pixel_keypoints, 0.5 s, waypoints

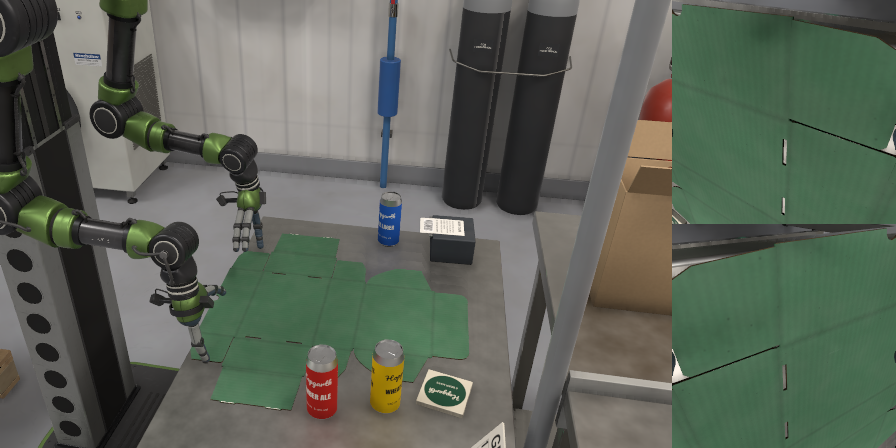R -267 211 1342, 19 49 85, 8 -87 48, 126, tips 0 -75 146, 12 74 147, -12 74 147. L -216 52 1602, 2 100 1, 20 -1 98, 126, tips 0 75 145, 12 -74 147, -12 -74 147. Base. Camera 943, 1 -85 -52

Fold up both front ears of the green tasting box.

R357606514373683516382593512i500500500m500500500 L410466490420536487402539491 B500500500
